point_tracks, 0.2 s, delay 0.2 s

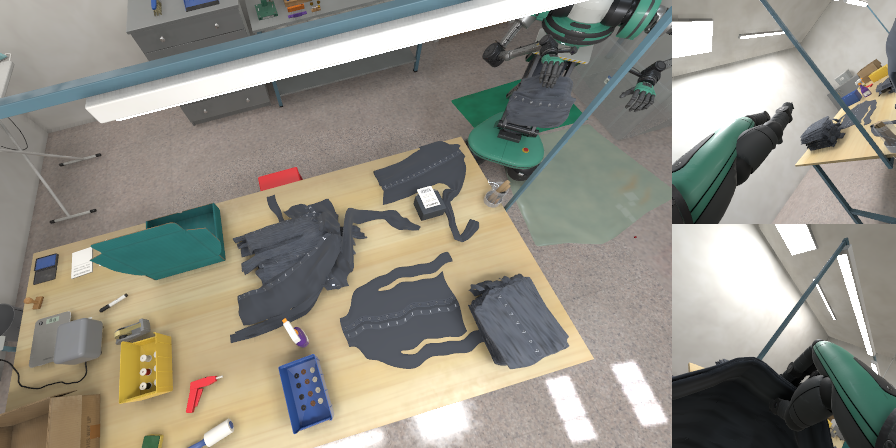R 925 -599 1350, -13 96 23, -20 20 -96, 7, tips 15 26 124, 21 48 125, 4 48 123, -12 47 122, -27 49 109. L 1244 -487 1352, -36 84 41, 46 -22 86, 0, tips 64 -95 79, 23 -80 105, 5 -84 111, -13 -79 106, -32 -68 91. Base. Camera 1450, -8 -44 -90
0: (557.8, 53.8, 1.322)
1: (548.2, 84.7, 1.363)
2: (551.0, 83.3, 1.337)
3: (0.015, 0.026, 0.124)
4: (0.021, 0.048, 0.125)
5: (0.004, 0.048, 0.123)
6: (-0.012, 0.047, 0.122)
7: (-0.027, 0.049, 0.109)
10: (644.3, 81.8, 1.304)
11: (622.3, 110.4, 1.361)
12: (623.9, 110.0, 1.344)
13: (0.064, -0.095, 0.079)
14: (0.023, -0.080, 0.105)
15: (0.005, -0.084, 0.111)
16: (-0.013, -0.079, 0.106)
17: (-0.032, -0.068, 0.091)
base: (0.000, 0.000, 0.000)

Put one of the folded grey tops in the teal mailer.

0: (557.6, 53.6, 1.322)
1: (548.4, 84.4, 1.359)
2: (550.5, 83.3, 1.340)
3: (0.016, 0.065, 0.108)
4: (0.018, 0.023, 0.111)
5: (0.005, 0.037, 0.116)
6: (-0.011, 0.043, 0.119)
7: (-0.028, 0.049, 0.109)
10: (644.1, 81.7, 1.304)
11: (622.2, 110.3, 1.361)
12: (623.7, 109.9, 1.344)
13: (0.064, -0.096, 0.079)
14: (0.022, -0.081, 0.105)
base: (-0.019, -0.104, 0.101)
